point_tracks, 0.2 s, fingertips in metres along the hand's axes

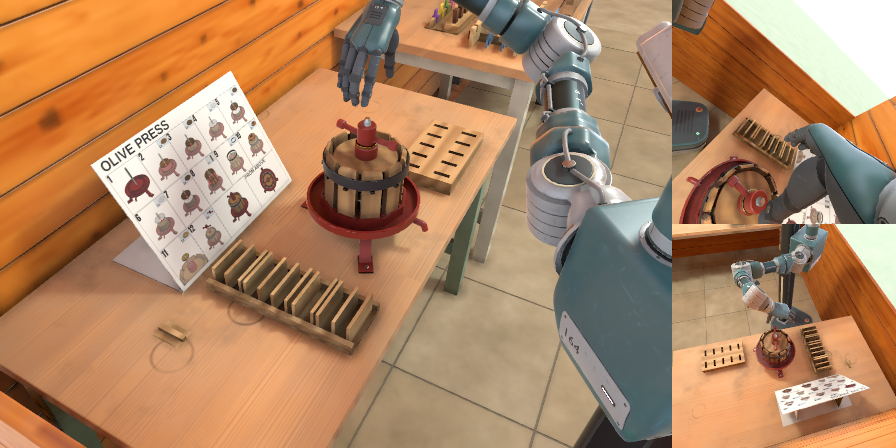R 72 -249 982, 0 74 67, -48 59 -65, 96, tips 15 -12 123, 21 106 124, 4 106 125, -12 107 121, -28 102 103. Base. Camera 838, 1 -75 -67
0: (378.9, 18.0, 0.901)
1: (388.8, 71.3, 1.019)
2: (360.7, 98.5, 0.944)
3 thumb: (0.015, -0.012, 0.123)
4 index: (0.021, 0.106, 0.124)
5 middle: (0.004, 0.106, 0.125)
6 ring: (-0.012, 0.107, 0.121)
7 little: (-0.028, 0.102, 0.103)
base: (0.000, 0.000, 0.000)

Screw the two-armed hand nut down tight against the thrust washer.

done
